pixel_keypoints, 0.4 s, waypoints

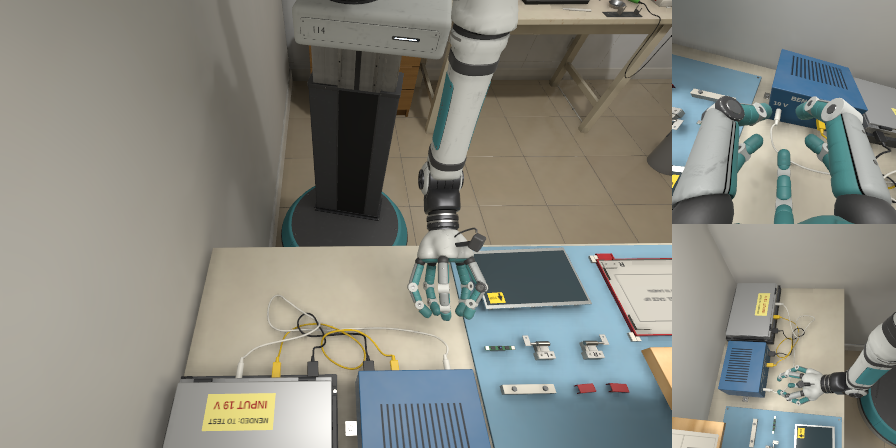R 207 160 616, 1 99 -14, -77 10 63, 57, tips 0 -37 147, 35 -11 147, 21 29 147, -21 29 147, -34 -11 147. Base. Camera 1525, 0 -57 -82

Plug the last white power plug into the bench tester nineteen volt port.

R608514479635612474590609483t500497500i504499500m502504500r498503500l496499500 B500500500
